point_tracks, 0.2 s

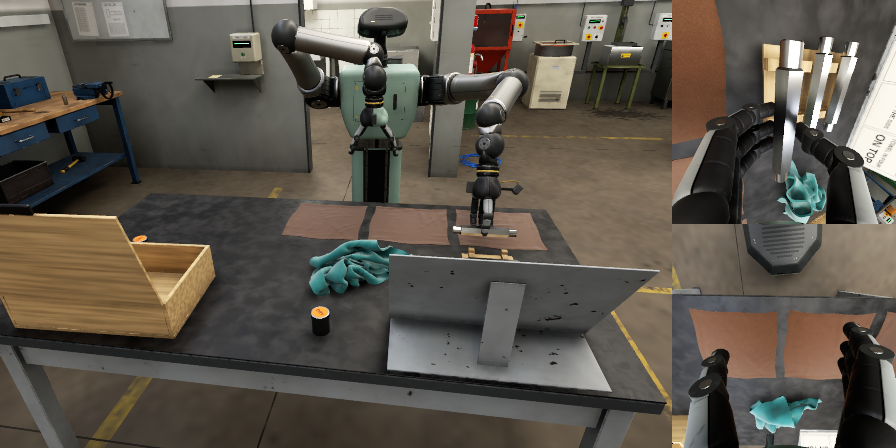R 127 -252 1453, 3 89 46, 100 1 -7, 126, tips 0 -75 145, 23 74 147, 0 74 147, -23 74 147. L 412 15 1194, -5 100 6, -16 5 -99, 18, tips 0 19 144, 23 -17 147, 0 -17 146, -23 -16 146. Base. Camera 666, -3 -89 -46
0: (373.0, 113.3, 1.397)
1: (351.0, 148.9, 1.458)
2: (394.1, 148.7, 1.448)
3: (0.000, -0.075, 0.145)
4: (0.023, 0.074, 0.147)
5: (0.000, 0.074, 0.147)
6: (-0.023, 0.074, 0.147)
10: (485.7, 185.4, 1.186)
11: (483.7, 228.9, 1.175)
12: (481.3, 228.0, 1.212)
13: (0.000, 0.019, 0.144)
14: (0.023, -0.017, 0.147)
15: (0.000, -0.017, 0.146)
16: (-0.023, -0.016, 0.146)
base: (0.000, 0.000, 0.000)

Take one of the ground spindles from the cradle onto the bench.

0: (373.0, 113.4, 1.398)
1: (351.0, 149.0, 1.458)
2: (394.1, 148.7, 1.448)
10: (473.6, 180.0, 1.206)
11: (470.6, 222.6, 1.210)
12: (469.4, 221.6, 1.233)
13: (0.000, -0.009, 0.130)
14: (0.023, 0.000, 0.140)
15: (0.000, -0.001, 0.141)
16: (-0.023, -0.002, 0.140)
